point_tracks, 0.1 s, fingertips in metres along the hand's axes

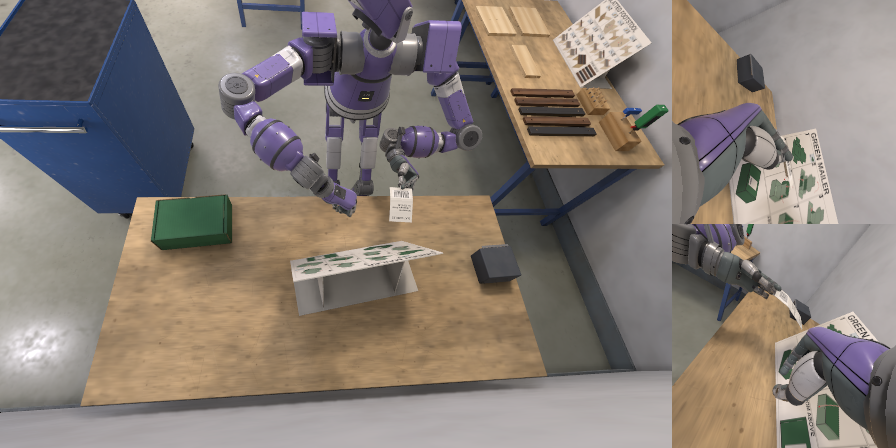R 23 -47 995, -3 45 89, 99 15 -5, 8, tips 15 30 124, 15 63 125, 6 43 74, -10 40 66. L 222 -120 1006, -36 70 -62, -82 -55 -14, 0, tips 8 -50 121, 18 -43 123, 6 -44 74, -10 -41 66. Base. Camera 1039, 8 -44 -89
0: (344.0, 188.2, 0.888)
1: (337.8, 207.9, 0.996)
2: (346.4, 209.2, 0.994)
3 thumb: (0.015, 0.030, 0.124)
4 index: (0.015, 0.063, 0.125)
5 middle: (0.006, 0.043, 0.074)
6 ring: (-0.010, 0.040, 0.066)
10: (409.9, 165.5, 1.080)
11: (400.0, 185.0, 1.005)
12: (404.8, 188.5, 1.008)
13 thumb: (0.008, -0.050, 0.121)
14 index: (0.018, -0.043, 0.123)
15 middle: (0.006, -0.044, 0.074)
16 ring: (-0.010, -0.041, 0.066)
base: (0.000, 0.000, 0.000)

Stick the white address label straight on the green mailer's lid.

0: (343.7, 188.2, 0.888)
1: (337.5, 207.9, 0.996)
2: (346.1, 209.3, 0.995)
4 index: (0.015, 0.064, 0.125)
10: (409.7, 165.5, 1.080)
11: (399.8, 185.0, 1.005)
12: (404.6, 188.5, 1.008)
13 thumb: (0.016, -0.043, 0.124)
14 index: (0.017, -0.050, 0.125)
base: (-0.005, -0.024, 0.007)
